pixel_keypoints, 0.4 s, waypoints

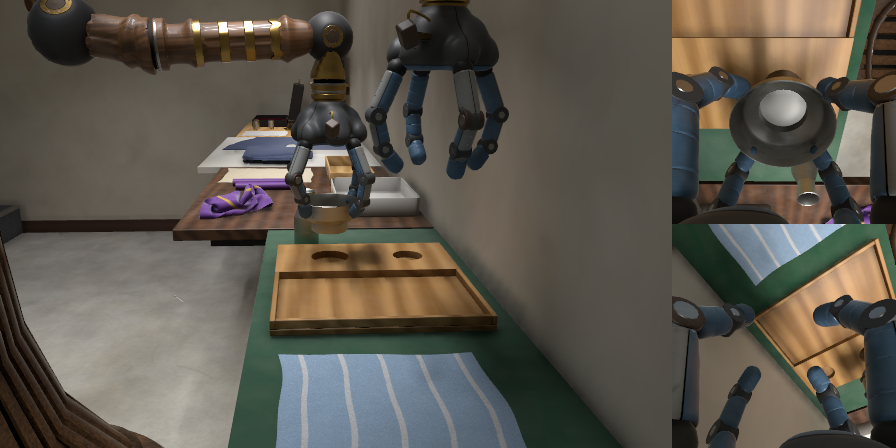R 127 -85 727, -1 96 26, -26 -26 93, 88, tips 0 -54 179, 54 0 179, 0 54 179, -54 0 179. L -13 -38 1024, 0 96 27, -66 20 -72, 98, tips 0 58 178, 60 0 179, 0 -60 179, -58 0 179. Base. Camera 1159, 1 -96 -26

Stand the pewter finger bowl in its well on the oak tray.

R604253500619409497580391503t500500500i500500500m500500500r500500500 L493374503472482508511466498t500485496i478500494m500522494r522500494 B500500500
